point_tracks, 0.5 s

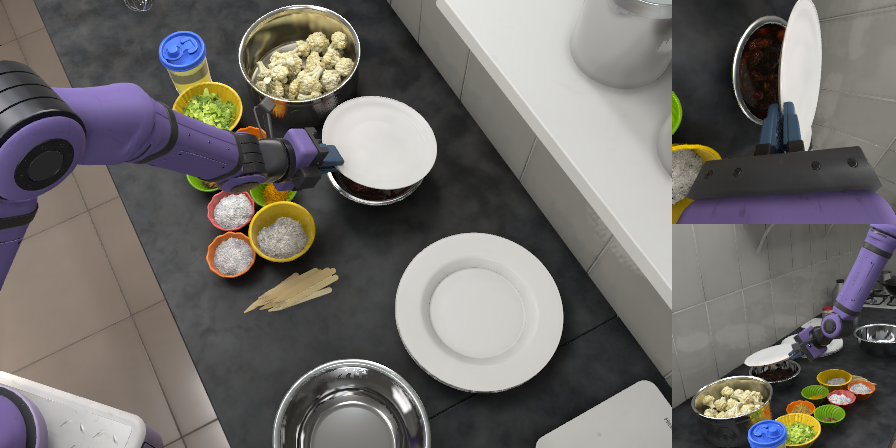R -8 -109 1220, 73 -9 67, 49 -61 -62, 4. Camera 1177, -4 -44 -90
0: (272.8, 160.0, 1.139)
1: (326.3, 162.4, 1.228)
2: (333.5, 152.5, 1.213)

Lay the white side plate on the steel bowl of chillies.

0: (271.8, 168.6, 1.161)
1: (325.3, 168.8, 1.247)
2: (331.0, 161.1, 1.235)
